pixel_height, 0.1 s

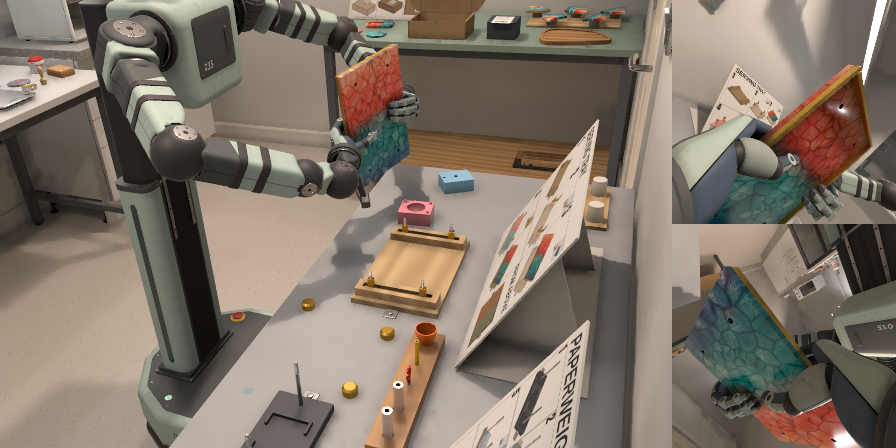R 28 495 1255, 70 -17 70, -71 0 71, 33, tips 13 17 104, 17 62 106, 3 62 105, -10 63 102. L 76 465 1303, -67 -14 -73, -74 6 66, 2, tips 14 -34 104, 18 -49 105, 4 -49 105, -10 -48 102. Base. Camera 700, -3 49 87, 100 7 0

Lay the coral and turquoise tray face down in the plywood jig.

R365129205500500500489t500506500i500495500m500496500r500495500 L386105236500500500498t504471482i498520490m500508497r500503499 B500500500
